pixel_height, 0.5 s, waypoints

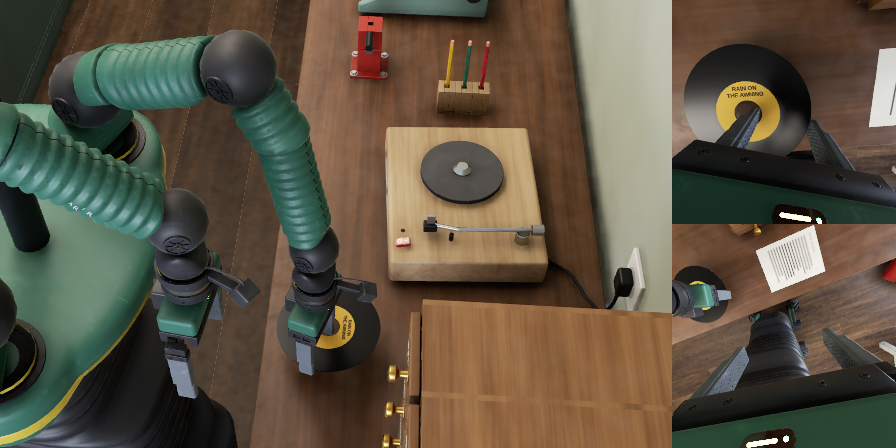R -176 1079 682, 0 100 0, -20 0 -98, 110. L -31 1343 853, 0 100 0, -37 0 -93, 71. Camera 1417, 0 77 64, 100 0 0

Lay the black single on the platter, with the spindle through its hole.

R200348338500500500500 L366253157495521504496
